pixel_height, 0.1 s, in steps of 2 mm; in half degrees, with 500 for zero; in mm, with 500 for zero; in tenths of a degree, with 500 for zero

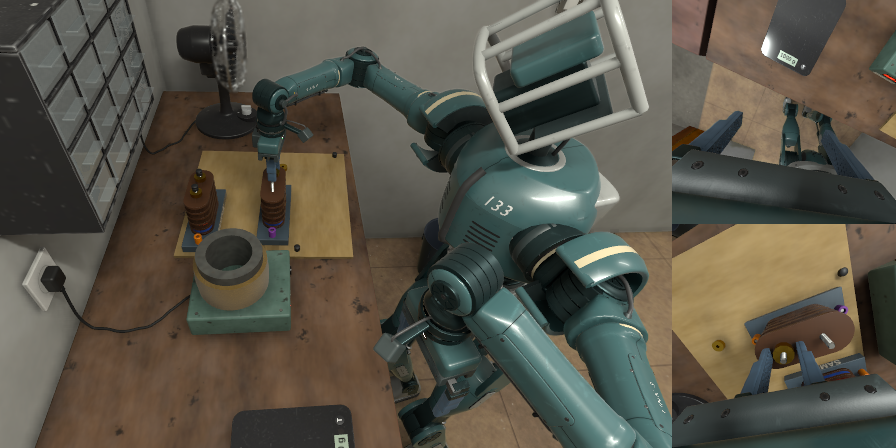R -112 705 847, -1 100 0, -10 0 -100, 34. L 158 569 274, 0 100 1, -30 -1 95, 110. Base. Camera 1747, 5 72 69, 100 -6 0

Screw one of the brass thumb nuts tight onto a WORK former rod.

R273170521500479500500 L422365589 B500500500
